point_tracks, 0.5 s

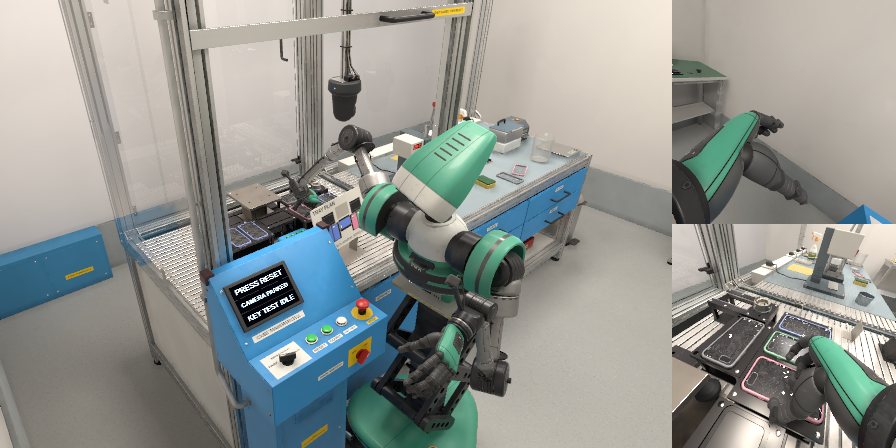R -147 -78 2096, -32 59 74, 72 -36 59, 44, tips 15 7 118, 15 88 119, 7 44 65, -10 42 57, -22 41 52. L 151 303 1018, -87 46 18, 0 -36 93, 96, tips 15 12 123, 21 -106 124, 4 -106 125, -13 -107 122, -28 -104 102. Base. Camera 1093, 1 -86 -51
0: (309.1, 187.8, 2.007)
1: (296.0, 207.8, 2.077)
2: (307.0, 202.9, 2.115)
3: (0.015, 0.007, 0.118)
4: (0.015, 0.088, 0.119)
5: (0.007, 0.044, 0.065)
6: (-0.010, 0.042, 0.057)
7: (-0.022, 0.041, 0.052)
10: (456.7, 341.3, 0.996)
11: (401.9, 348.2, 1.072)
12: (409.4, 382.9, 0.964)
13: (0.015, 0.012, 0.123)
14: (0.021, -0.106, 0.124)
15: (0.004, -0.106, 0.125)
16: (-0.013, -0.107, 0.122)
17: (-0.028, -0.104, 0.102)
base: (0.000, 0.000, 0.000)

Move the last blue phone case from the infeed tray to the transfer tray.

0: (308.1, 184.2, 2.021)
1: (294.6, 205.1, 2.084)
2: (304.0, 199.7, 2.127)
4: (0.015, 0.087, 0.120)
5: (0.007, 0.043, 0.073)
6: (-0.010, 0.041, 0.064)
7: (-0.022, 0.040, 0.057)
10: (456.6, 341.1, 0.996)
11: (401.8, 348.0, 1.072)
12: (409.2, 382.7, 0.964)
